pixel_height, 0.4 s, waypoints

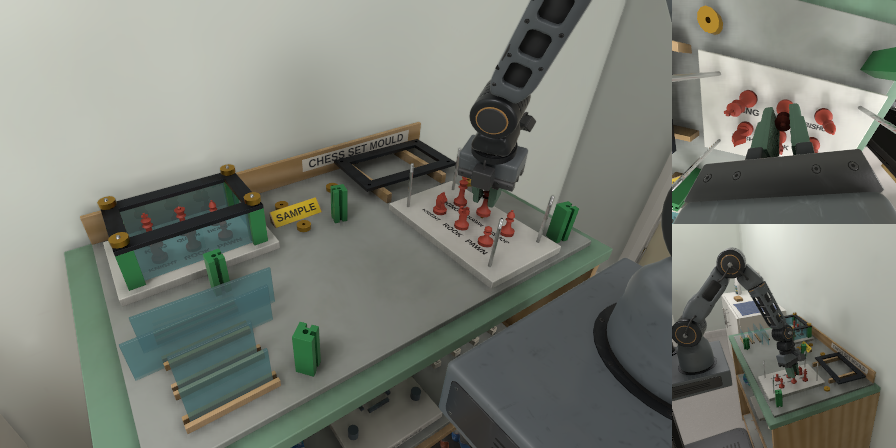R 269 413 663, 16 96 25, 81 2 -58, 16. Base. Camera 495, -1 58 81, 100 1 0

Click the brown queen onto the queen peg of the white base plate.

R486198071500500500484 B500500500
